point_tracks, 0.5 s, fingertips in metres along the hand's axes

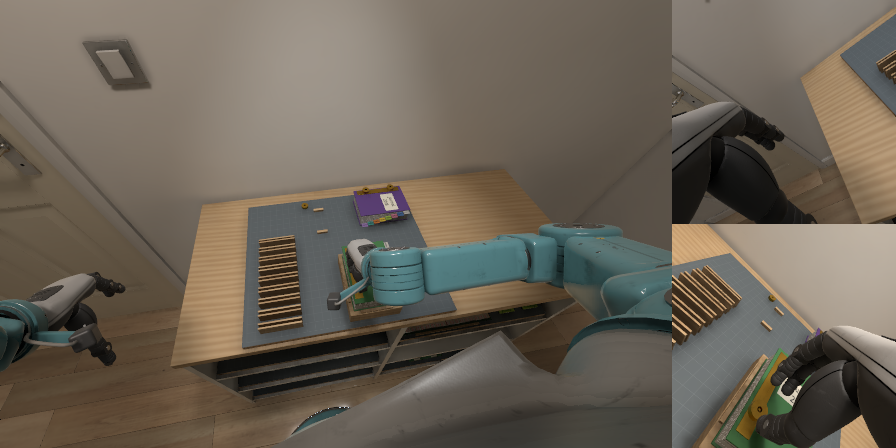R 47 112 569, 0 63 77, -17 -76 62, 32, tips 15 23 125, 24 70 126, 7 70 126. L -357 153 428, 0 64 77, 39 71 -59, 96, tips 15 12 123, 21 -106 124, 4 -106 125. Base. Head -23 50. Camera 663, 0 -64 -77
0: (361.5, 243.6, 0.476)
1: (359.9, 287.4, 0.553)
2: (354.4, 265.6, 0.585)
3 thumb: (0.015, 0.023, 0.125)
4 index: (0.024, 0.070, 0.126)
5 middle: (0.007, 0.070, 0.126)
10: (48.4, 284.5, 0.335)
11: (106.6, 355.9, 0.394)
12: (113.6, 288.5, 0.462)
13 thumb: (0.015, 0.012, 0.123)
14 index: (0.021, -0.106, 0.124)
15 middle: (0.004, -0.106, 0.125)
base: (0.000, 0.000, 0.000)
head: (-0.405, 0.880)

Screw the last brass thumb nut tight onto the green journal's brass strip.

0: (356.2, 244.8, 0.475)
1: (354.8, 288.6, 0.551)
2: (350.4, 266.6, 0.584)
4 index: (0.024, 0.070, 0.125)
10: (48.7, 284.3, 0.335)
11: (106.8, 355.7, 0.394)
12: (113.8, 288.4, 0.462)
base: (-0.005, -0.019, 0.030)
head: (-0.403, 0.880)
